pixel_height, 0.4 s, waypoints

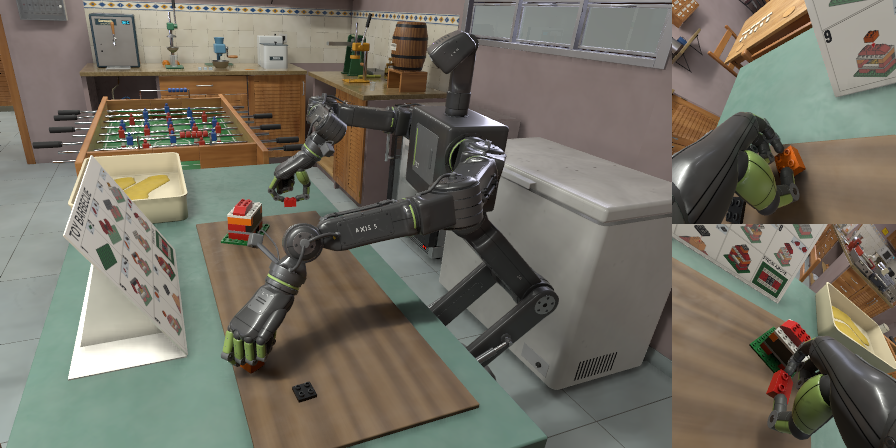R -106 473 1159, -1 100 1, -99 -1 -13, 15, tips 17 25 107, 17 67 108, 6 44 64, -10 41 57, -21 40 52. L -125 558 642, -1 100 1, 65 0 76, 11, tips 17 -28 107, 18 -65 107, 6 -44 74, -10 -40 66, -21 -39 59. Base. Camera 581, 2 42 91, 100 -4 0

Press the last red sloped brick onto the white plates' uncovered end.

R259187136499525500485t500508497i501490496m500501498r499503499l500501499 L251359023500500500501t501500500i499498501m500500501r500500501l501500500 B500500500
